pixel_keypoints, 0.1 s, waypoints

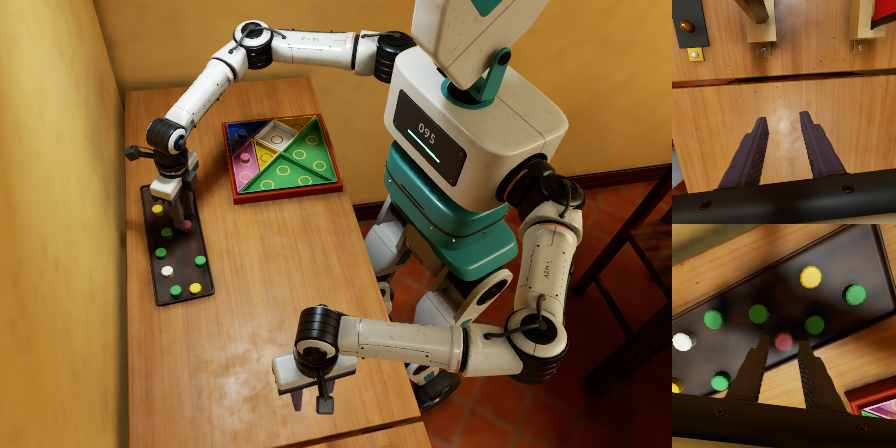R -360 -18 1308, -8 61 79, 29 -74 60, 36. L -46 315 994, -8 62 78, -95 20 -26, 40. Base. Camera 1096, 8 -61 -79

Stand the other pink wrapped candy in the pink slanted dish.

R343447515345509514355484514 B500500500
